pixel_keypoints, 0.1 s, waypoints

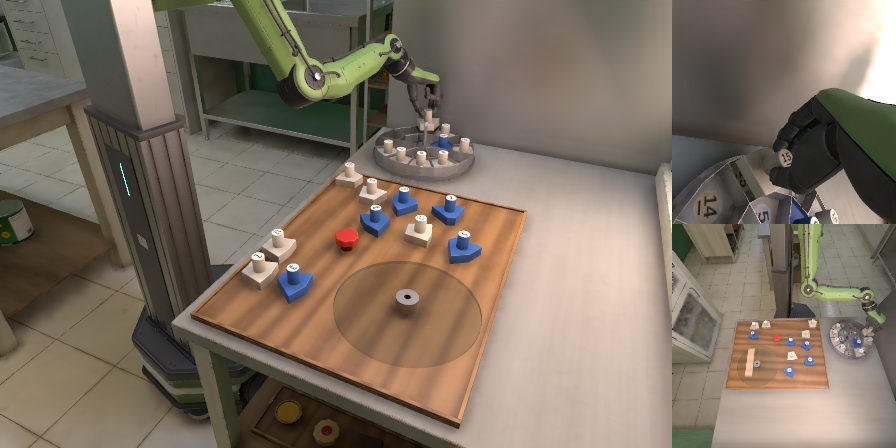R 254 -314 1316, 26 86 44, 85 -42 33, 16, tips 14 31 124, 23 62 125, 6 63 125, -10 43 55. Base. Camera 568, -1 -83 -56

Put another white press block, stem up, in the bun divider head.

R581274507585340509591337505t500509498i500495498m500494498r500500500 B500500500
